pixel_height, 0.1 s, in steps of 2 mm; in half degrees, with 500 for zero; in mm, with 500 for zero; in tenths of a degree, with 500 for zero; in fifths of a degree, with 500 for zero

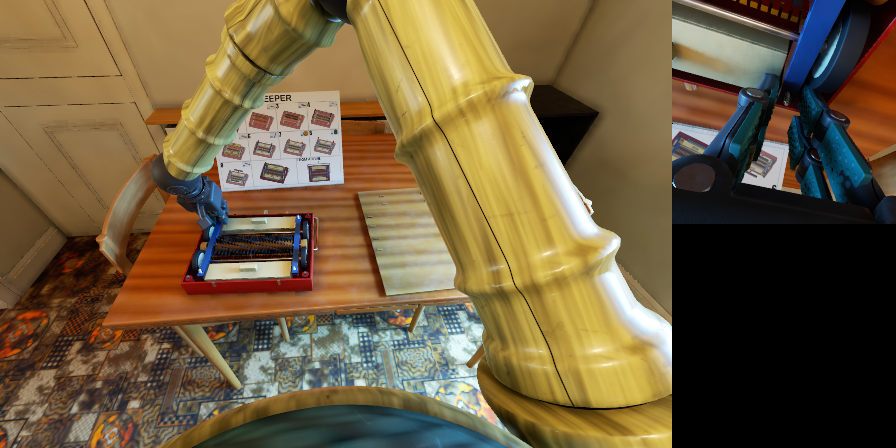R -324 522 571, -4 89 45, -100 -2 -5, 20. Base. Head -8 44. Camera 1372, 0 70 71, 100 0 0

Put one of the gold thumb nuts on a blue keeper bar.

R216210430500500500500 B500500500
